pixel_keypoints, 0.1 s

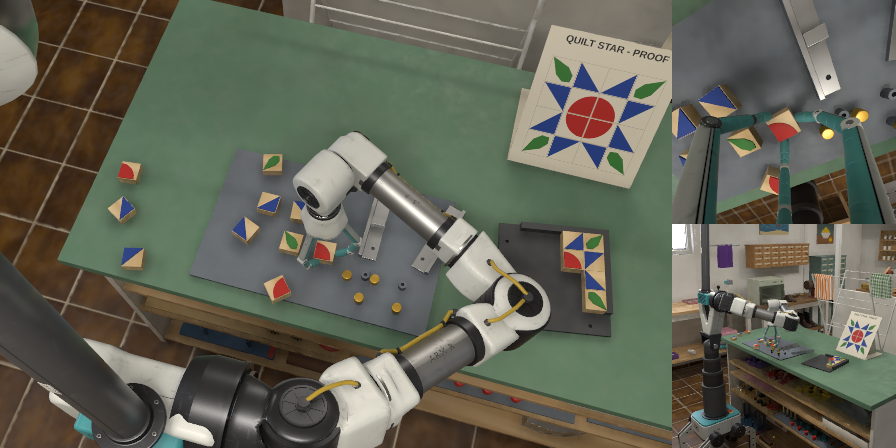R -21 53 1405, 0 41 91, 32 86 -39, 41, tips 0 -28 199, 22 12 198, -24 15 199. Base. Camera 1333, 0 -41 -91

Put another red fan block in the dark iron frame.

R488501500485523498492552503t500509497i489494497m512491497
